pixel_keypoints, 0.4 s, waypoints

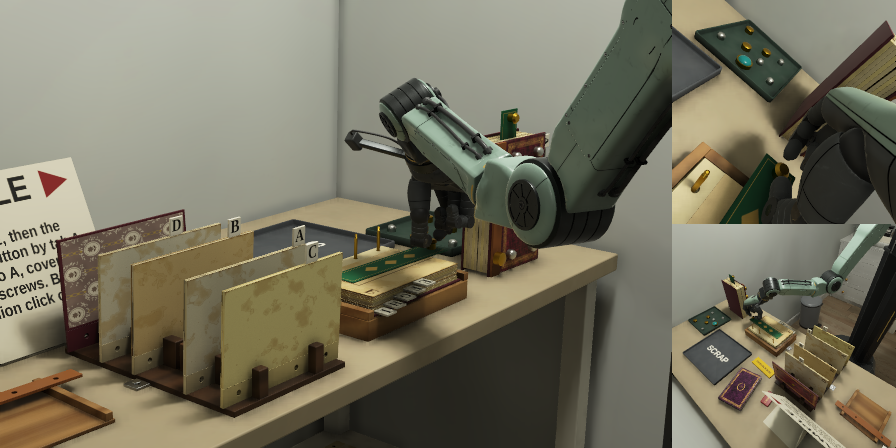R 150 32 1717, -1 96 28, 54 -23 81, 11, tips 23 35 128, 23 78 130, 8 52 87, -14 48 78. Base. Camera 535, 1 -97 -26

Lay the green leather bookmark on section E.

R600357491592478490603470492t500500500i501500499m500500502r500500502 B500500500
